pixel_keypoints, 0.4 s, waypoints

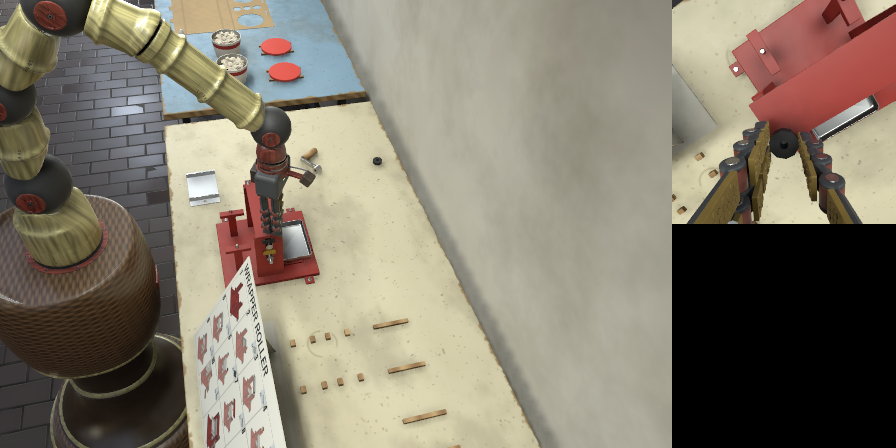R -142 -5 1309, -5 67 74, 27 -70 66, 28. Base. Camera 1176, 4 -67 -74

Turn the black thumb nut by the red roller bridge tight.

R437440500434503504444489497 B500500500
